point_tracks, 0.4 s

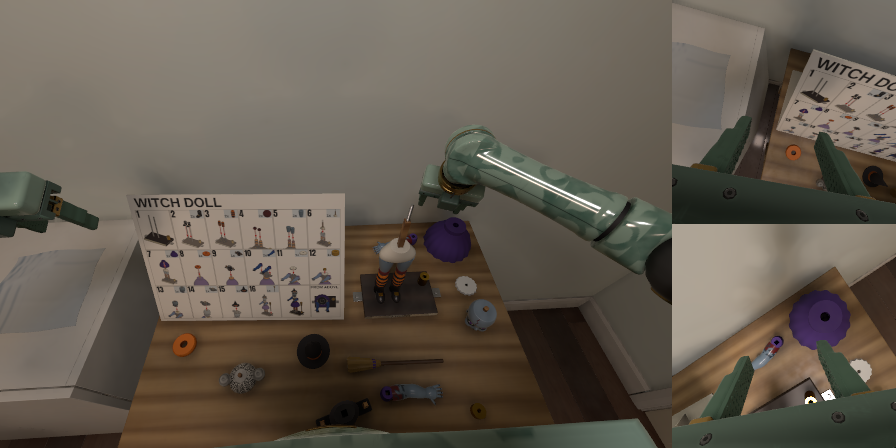R 232 -45 665, 9 31 95, 95 25 -17, 67. L -416 -1 452, -1 30 95, 100 -6 3, 67. Base. Head -3 52. Camera 680, 0 -61 -79
0: (454.2, 179.1, 0.551)
1: (419.0, 198.5, 0.672)
2: (458.1, 207.9, 0.657)
10: (-28.5, 189.7, 0.338)
11: (91.5, 220.4, 0.454)
12: (32.9, 223.7, 0.451)
base: (0.000, 0.000, 0.000)
head: (-0.057, 0.908)

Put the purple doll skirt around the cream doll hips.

0: (491.6, 199.5, 0.595)
1: (443.4, 214.4, 0.708)
2: (478.9, 209.3, 0.718)
10: (-28.4, 189.8, 0.338)
11: (91.5, 220.5, 0.454)
12: (32.8, 223.8, 0.451)
